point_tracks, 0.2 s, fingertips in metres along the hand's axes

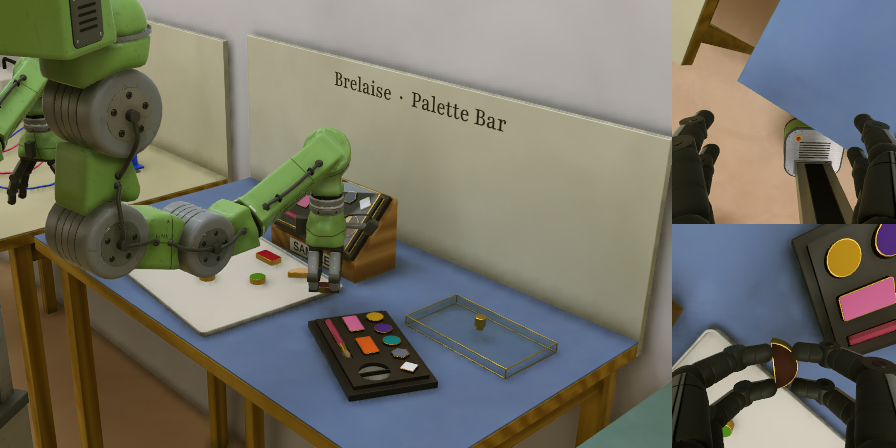R -18 113 1612, -2 92 39, -8 39 -92, 14, tips 18 -16 130, 18 14 131, -18 14 131, -18 -14 131. L -586 -50 1837, -1 92 38, 96 11 -25, 126, tips 18 74 147, 18 -74 147, -18 -74 147, -18 74 147. Base. Camera 772, 1 -92 -38
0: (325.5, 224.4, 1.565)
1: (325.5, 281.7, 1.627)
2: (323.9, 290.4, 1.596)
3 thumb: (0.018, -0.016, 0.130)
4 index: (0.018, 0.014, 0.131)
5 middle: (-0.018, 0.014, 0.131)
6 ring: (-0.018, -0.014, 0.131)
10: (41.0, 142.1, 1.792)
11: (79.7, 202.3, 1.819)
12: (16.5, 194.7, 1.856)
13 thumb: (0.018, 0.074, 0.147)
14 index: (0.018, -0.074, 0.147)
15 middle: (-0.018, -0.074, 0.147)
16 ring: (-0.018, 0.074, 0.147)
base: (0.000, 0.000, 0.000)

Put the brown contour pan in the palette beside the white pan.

0: (341.9, 235.2, 1.524)
1: (341.3, 295.8, 1.579)
2: (341.3, 301.1, 1.561)
3 thumb: (0.018, -0.010, 0.127)
4 index: (0.018, 0.002, 0.124)
5 middle: (-0.018, 0.001, 0.123)
6 ring: (-0.018, -0.002, 0.124)
10: (40.9, 142.1, 1.791)
11: (79.6, 202.3, 1.819)
12: (16.4, 194.6, 1.856)
